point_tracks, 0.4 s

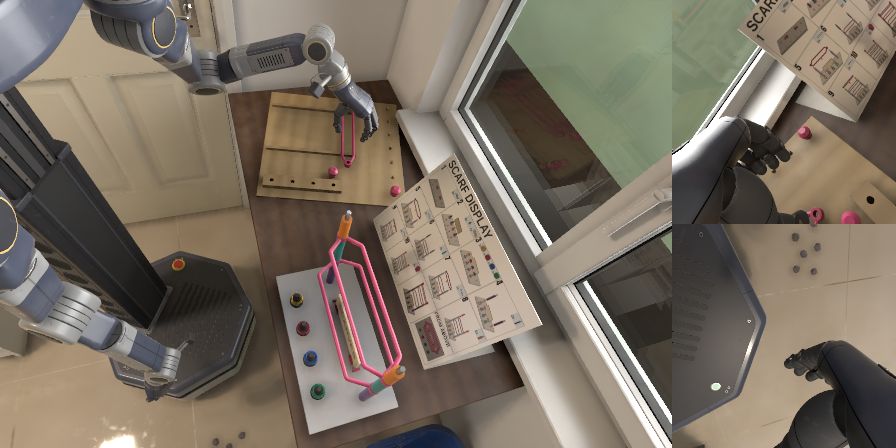R -535 418 1074, -83 0 56, 31 84 45, 96, tips 15 -12 123, 21 106 124, 4 106 125, -13 107 122, -28 104 102. L 40 -239 994, -13 53 84, -95 -30 4, 52, tips 15 -13 124, 21 -81 126, 4 -81 125, -13 -81 122, -28 -84 109. Base. Camera 1656, 12 -51 -85
0: (170.4, 380.9, 1.006)
1: (134.4, 357.2, 1.048)
2: (156.4, 384.3, 1.100)
3: (0.015, -0.012, 0.123)
4: (0.021, 0.106, 0.124)
5: (0.004, 0.106, 0.125)
6: (-0.013, 0.107, 0.122)
7: (-0.028, 0.104, 0.102)
10: (358.7, 94.4, 0.893)
11: (337.1, 127.6, 0.995)
12: (363.6, 135.6, 0.992)
13: (0.015, -0.013, 0.124)
14: (0.021, -0.081, 0.126)
15: (0.004, -0.081, 0.125)
16: (-0.013, -0.081, 0.122)
17: (-0.028, -0.084, 0.109)
base: (0.000, 0.000, 0.000)

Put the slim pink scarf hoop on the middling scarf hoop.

0: (170.4, 381.0, 1.007)
1: (134.4, 357.2, 1.048)
2: (156.5, 384.2, 1.101)
10: (357.7, 86.4, 0.977)
11: (338.1, 118.8, 1.078)
12: (363.1, 123.8, 1.079)
17: (-0.027, -0.084, 0.109)
